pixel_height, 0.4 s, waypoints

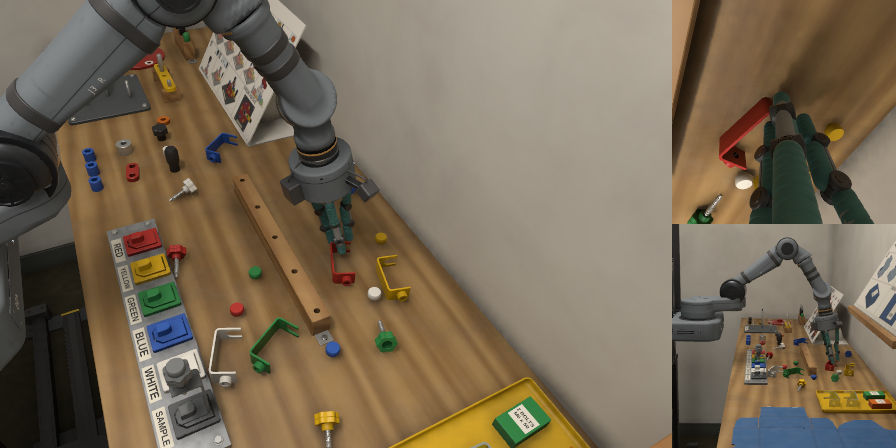R 34 641 637, 21 98 4, -9 -2 100, 22. Base. Camera 672, 3 69 73, 100 -4 0

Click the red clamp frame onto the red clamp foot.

R335230062519556510528 B500500500
